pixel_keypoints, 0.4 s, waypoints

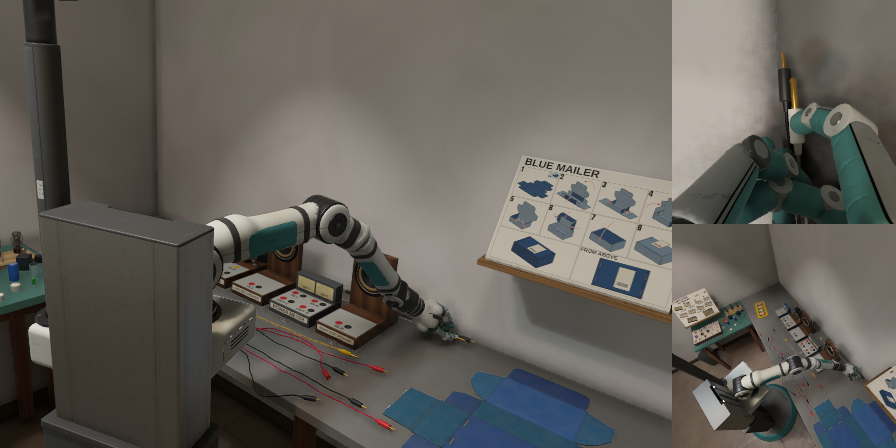R 356 333 1597, 73 53 44, -68 45 58, 22, tips 0 20 114, 21 -7 146, -15 -15 89, -10 13 146, -16 -5 147. Base. Camera 787, 9 -95 -30

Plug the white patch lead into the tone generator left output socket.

R584633500617656497603663501t500508486i501500500m502498505r500500500l500500500 B500500500
